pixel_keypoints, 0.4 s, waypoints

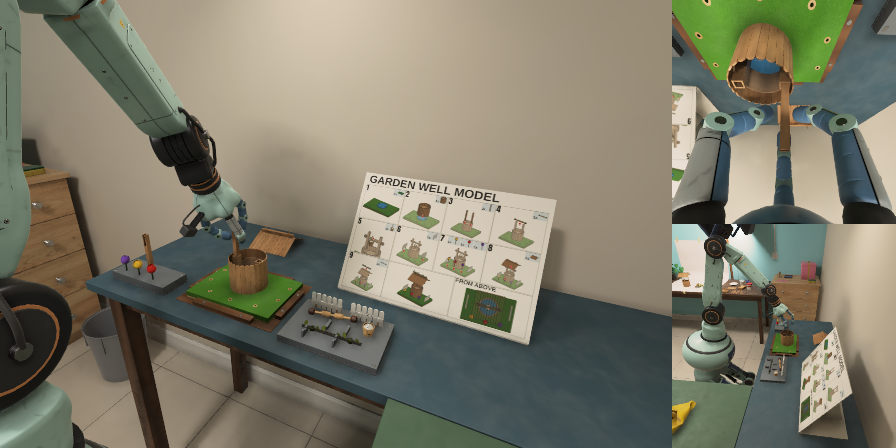R -229 21 749, 14 64 75, -64 -52 57, 28, tips 0 -22 146, 17 10 146, -21 12 147. Base. Camera 454, 4 -93 -37

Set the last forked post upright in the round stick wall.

R377453497406519495394500500t500497501i504501501m500500500 B500500500
